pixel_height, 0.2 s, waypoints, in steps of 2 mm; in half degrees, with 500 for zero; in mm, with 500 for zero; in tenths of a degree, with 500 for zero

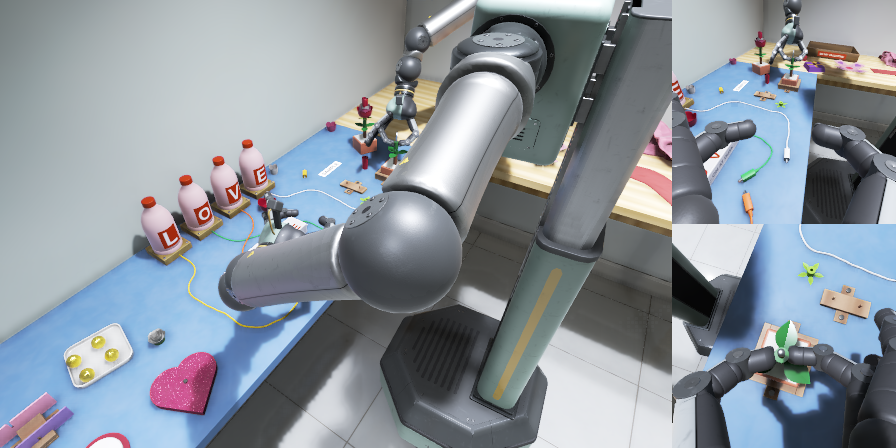R 155 598 1048, -20 77 -60, -97 -5 24, 7, tips 0 -15 129, 23 84 142, 0 10 130, -23 84 142. L -74 499 609, 39 14 91, 92 0 -40, 46, tips 0 33 129, 23 -96 135, 0 -31 131, -23 -103 129. Base. Camera 1492, -3 65 76, 100 4 0

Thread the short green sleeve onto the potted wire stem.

R394147444500500500493t500503499i500499501m500494497r500501500 L309214496499499500501t500500500i500495496m500500500r500500500 B500500500
